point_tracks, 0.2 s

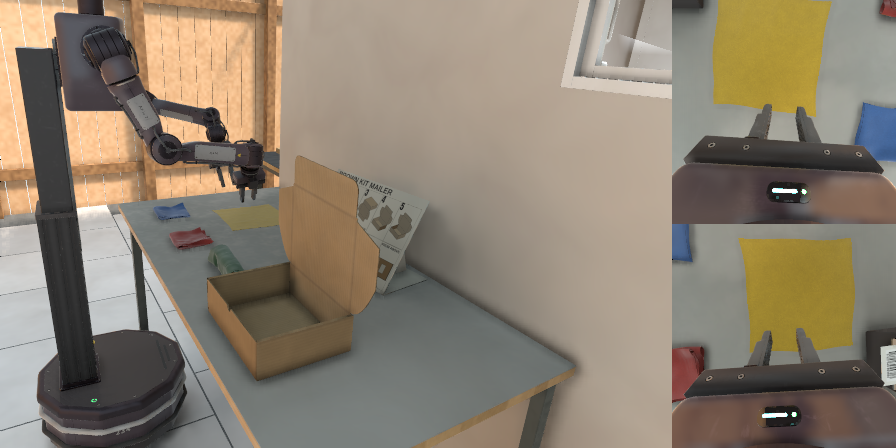R -334 -101 1808, -18 72 67, 85 -23 47, 34. L -443 -167 1964, 23 97 6, -84 23 -48, 35. Base. Camera 1461, 6 -94 -34
0: (248.5, 171.4, 1.727)
1: (240.0, 198.0, 1.795)
2: (253.5, 195.0, 1.821)
10: (220.2, 153.7, 1.956)
11: (221.0, 183.6, 1.951)
12: (233.7, 181.0, 1.977)
base: (0.000, 0.000, 0.000)

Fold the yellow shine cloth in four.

0: (251.9, 173.0, 1.735)
1: (243.5, 200.1, 1.799)
2: (257.0, 197.3, 1.825)
10: (224.7, 155.6, 1.958)
11: (224.8, 185.5, 1.956)
12: (237.4, 183.2, 1.983)
